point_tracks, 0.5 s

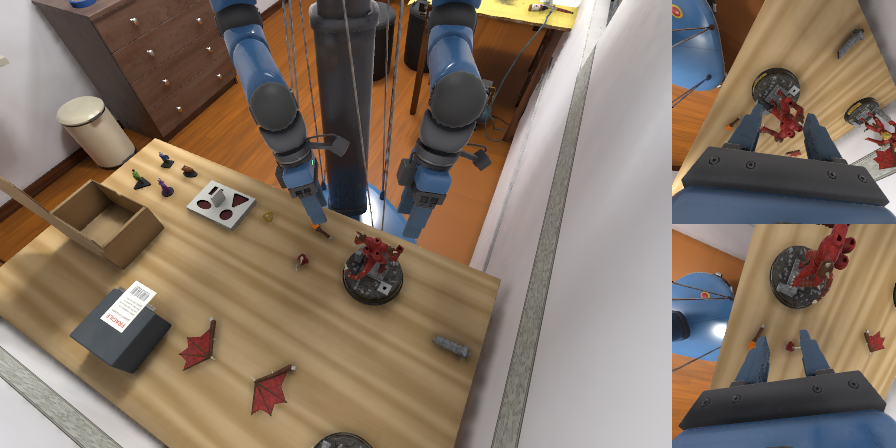R -35 -29 676, 30 72 63, 1 65 -76, 43. L 135 -9 611, -17 75 64, -1 65 -76, 58. Base. Camera 687, -4 -56 -83
0: (296.1, 159.3, 0.601)
1: (318.2, 199.4, 0.700)
2: (317.3, 218.6, 0.652)
10: (430.7, 162.1, 0.534)
11: (411.5, 232.3, 0.582)
12: (404.7, 205.4, 0.641)
base: (0.000, 0.000, 0.000)

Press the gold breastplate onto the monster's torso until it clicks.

0: (279.8, 153.3, 0.647)
1: (288.0, 195.6, 0.746)
2: (300.8, 208.2, 0.702)
10: (428.7, 160.5, 0.580)
11: (423.8, 229.7, 0.611)
12: (407.7, 209.1, 0.675)
